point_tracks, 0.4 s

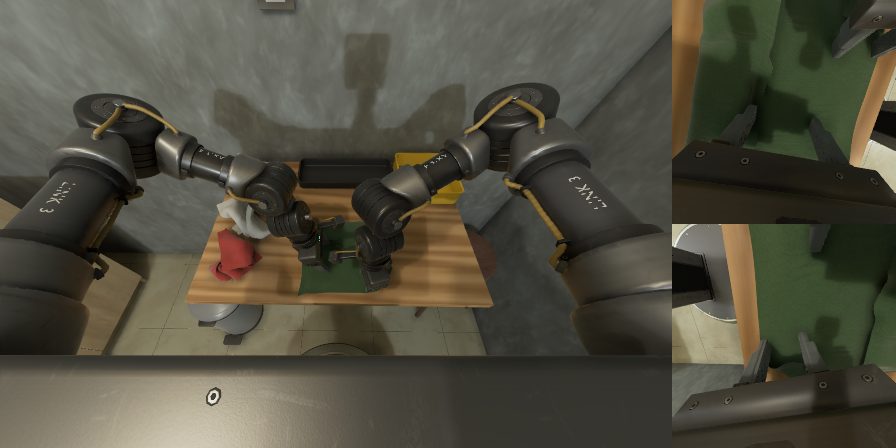R 82 149 614, 0 58 82, -24 -79 56, 40. L -31 89 649, 32 48 82, 2 86 -51, 74. Base. Head 0 55. Camera 601, 0 -57 -82
0: (371.6, 258.3, 0.516)
1: (369.2, 289.1, 0.597)
2: (362.2, 268.3, 0.630)
10: (306.6, 236.3, 0.550)
11: (324.2, 270.4, 0.625)
12: (324.3, 239.6, 0.672)
base: (0.000, 0.000, 0.000)
head: (0.001, 0.961)

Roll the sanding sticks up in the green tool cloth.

0: (371.7, 258.7, 0.517)
1: (369.2, 289.3, 0.599)
2: (362.2, 268.6, 0.632)
10: (306.9, 235.6, 0.554)
11: (324.2, 270.3, 0.628)
12: (324.4, 237.7, 0.678)
